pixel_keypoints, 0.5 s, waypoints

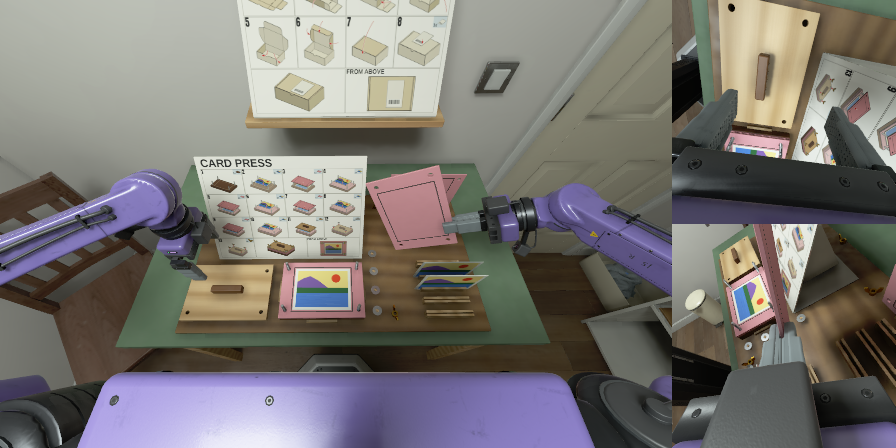R 255 4 575, -87 16 47, 24 -69 68, 3. L -299 70 581, 0 54 84, 0 -84 54, 94. Base. Head 0 57. Camera 703, 0 -54 -84

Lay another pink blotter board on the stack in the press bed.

R637574521579549468580543466 L342502500376512500362579500 B500500500
